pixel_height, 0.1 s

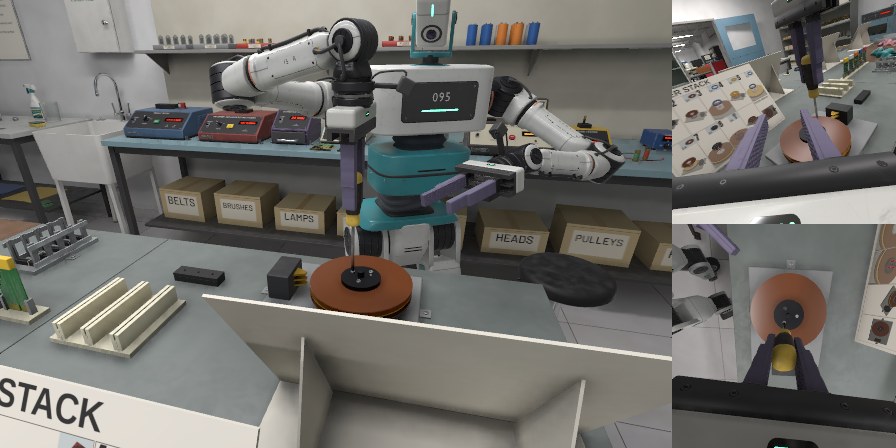R 29 240 638, 1 100 0, -34 1 -94, 29. L 192 253 655, -82 16 -55, -54 10 84, 52. Base. Camera 463, 0 41 91, 100 1 0

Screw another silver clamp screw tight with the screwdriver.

R352199222500498500491 L438201210500500500500 B500500500
